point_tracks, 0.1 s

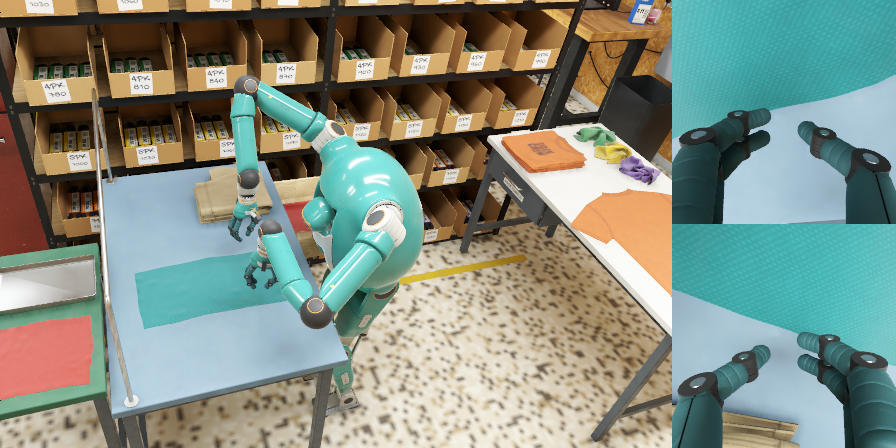R -329 37 2033, -17 80 58, -70 31 -64, 24, tips 0 -21 146, 12 20 147, -12 20 146. L -245 194 1866, -21 74 64, 98 18 11, 24, tips 0 21 145, 12 -20 146, -12 -20 146. Base. Camera 2279, 10 -75 -65
0: (244.9, 205.9, 1.964)
1: (247.2, 231.4, 2.048)
2: (237.1, 235.4, 2.019)
3: (0.000, -0.021, 0.146)
4: (0.012, 0.020, 0.147)
5: (-0.012, 0.020, 0.146)
10: (264.6, 256.9, 1.789)
11: (266.5, 283.8, 1.868)
12: (252.9, 281.5, 1.863)
13: (0.000, 0.021, 0.145)
14: (0.012, -0.020, 0.146)
15: (-0.012, -0.020, 0.146)
base: (0.000, 0.000, 0.000)

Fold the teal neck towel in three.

0: (242.9, 207.5, 1.953)
1: (245.7, 233.1, 2.037)
2: (234.5, 236.2, 2.012)
3: (0.000, -0.022, 0.145)
4: (0.012, 0.020, 0.146)
10: (261.2, 255.2, 1.791)
11: (263.3, 281.9, 1.872)
12: (249.6, 281.1, 1.862)
14: (0.012, -0.021, 0.146)
